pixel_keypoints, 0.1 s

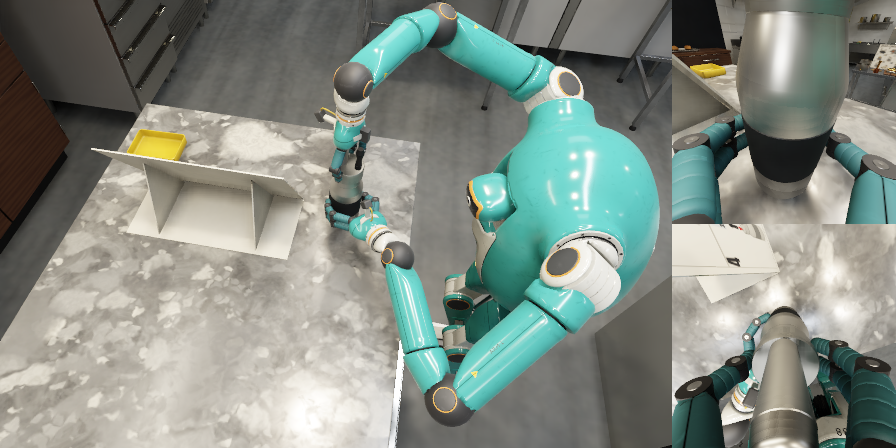R 24 -133 1050, -4 56 83, 49 -71 50, 58, tips 0 -38 145, 12 36 146, -12 40 146. L 22 -58 1152, -47 -56 68, 88 -37 30, 71, tips 0 47 145, 12 -41 146, -12 -41 146. Base. Camera 1912, 2 -57 -82

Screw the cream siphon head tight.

R513355501498422508521405491t500535489i500471493m500468493 L532504501519456499494472504t500462492i500530494m500531494 B500500500
